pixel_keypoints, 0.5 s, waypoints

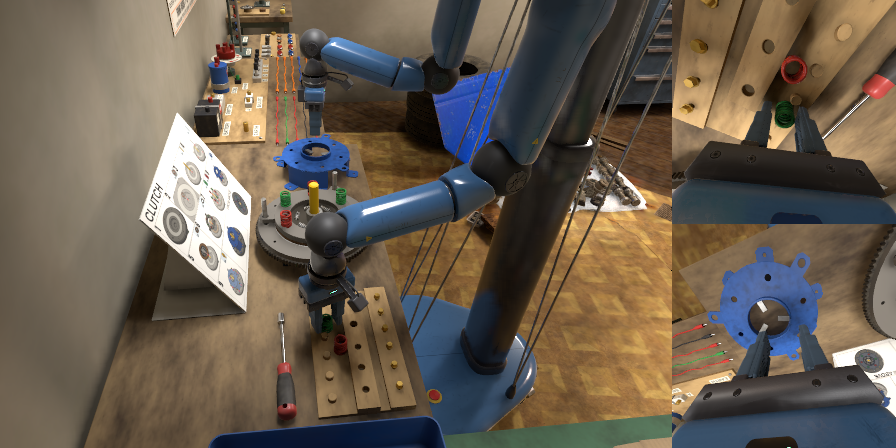R -57 -273 1260, -1 78 62, -4 62 -78, 42. L -19 191 891, -2 78 63, -89 28 -37, 34. Base. Camera 742, 1 -78 -63

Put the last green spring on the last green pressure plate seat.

R478292500 L490576495481643500498635492 B500500500
